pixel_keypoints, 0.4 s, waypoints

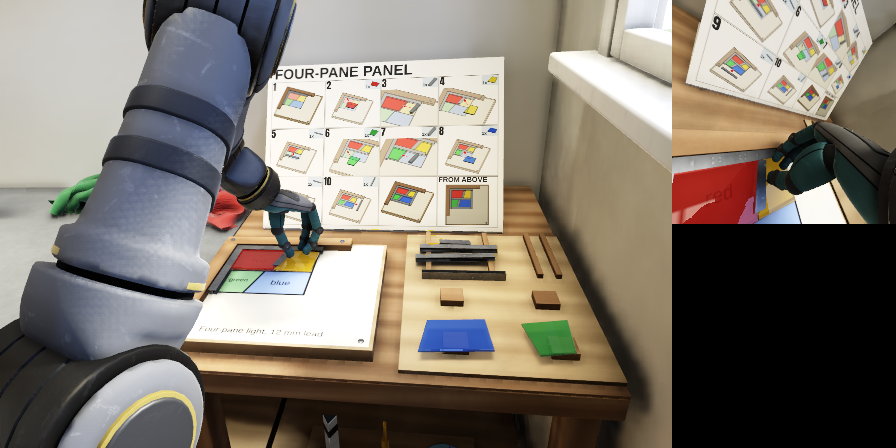R -60 37 782, 6 90 44, 85 -28 44, 11, tips 13 28 105, 20 51 105, 5 51 105. Base. Camera 1269, -7 -90 -44

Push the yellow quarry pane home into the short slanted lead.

R455438473453555472474544476t500499500i500501500m500500500
